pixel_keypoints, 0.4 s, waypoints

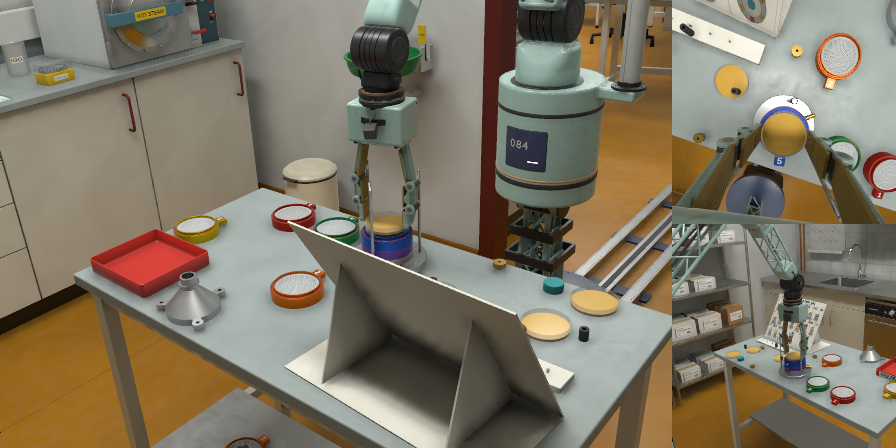R 104 -24 1492, 6 90 44, -87 -16 47, 86. Base. Camera 756, -6 -90 -44

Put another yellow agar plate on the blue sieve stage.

R547408503571493504528482502
